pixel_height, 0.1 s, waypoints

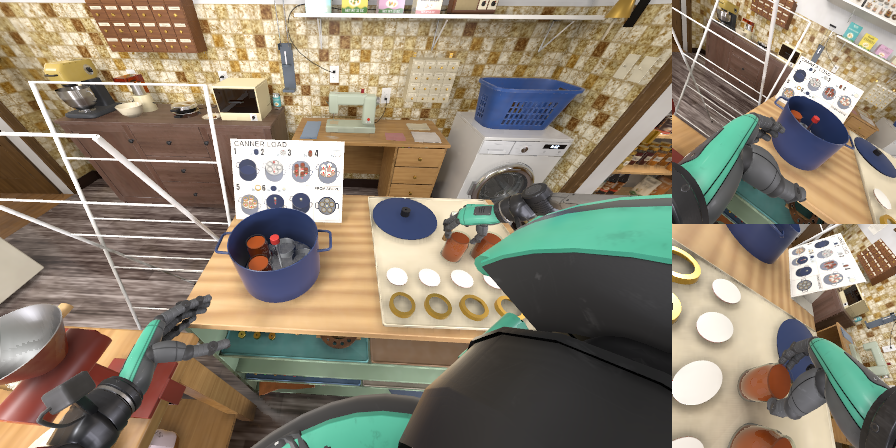R 388 498 479, 10 98 18, -88 0 47, 54, tips 15 11 125, 24 80 126, 6 80 126, -10 40 66, -22 39 60. L -232 426 185, 68 47 56, 63 1 -77, 90, tips 15 6 124, 21 -99 126, 4 -100 125, -12 -100 122, -28 -100 105. Base. Head -32 42. Camera 600, 0 68 73, 100 -1 0

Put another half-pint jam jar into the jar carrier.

R460236103500500500485t501510499i499495499m500494498r500500499l501500500 L211320174500500501500t500500500i500500500m500500500r500500500l500500500 B500500500 E502497
